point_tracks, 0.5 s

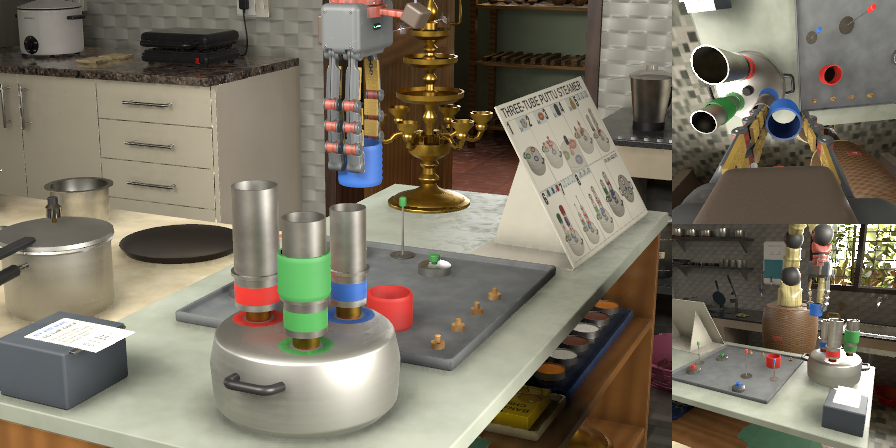R 29 -91 1370, 2 96 27, 51 -25 82, 52. Base. Camera 571, -1 -96 -26
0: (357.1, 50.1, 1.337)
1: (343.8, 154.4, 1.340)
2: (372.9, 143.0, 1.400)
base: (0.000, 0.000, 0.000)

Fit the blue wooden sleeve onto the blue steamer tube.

0: (342.6, 59.9, 1.296)
1: (329.9, 167.0, 1.301)
2: (358.5, 155.9, 1.356)
